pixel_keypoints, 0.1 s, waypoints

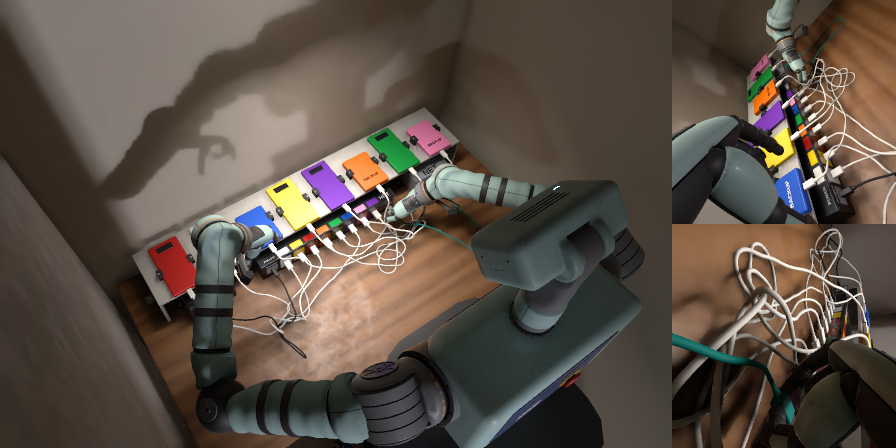R 157 -26 1504, -29 14 95, -83 46 -32, 4, tips 14 27 91, 15 50 92, 6 38 52. L -159 62 1183, -9 49 87, -66 62 -43, 51, tips 13 4 104, 13 -82 105, 5 -37 62. Base. Camera 2074, 2 -54 -84

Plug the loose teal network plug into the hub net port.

R573474500558483499554487501t501509496i501490495m500500501 L424501500415556501436527499t499500500i501499500m500500499 B500500500
